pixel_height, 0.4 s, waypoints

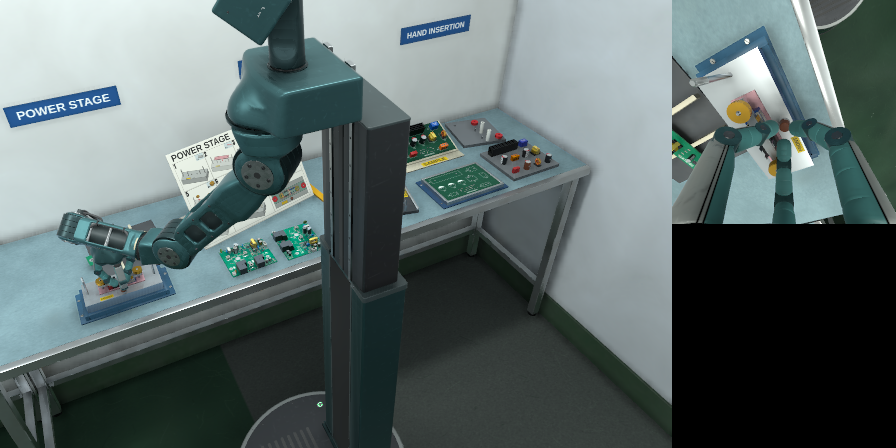R -574 1064 1096, 0 100 0, -46 0 -89, 16, tips 0 -16 153, 14 8 152, -14 8 152. Base. Camera 1145, 0 62 78, 100 1 0

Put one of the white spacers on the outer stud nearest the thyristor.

R133254141500477500501t500500500i499500501m501500500 B500500500
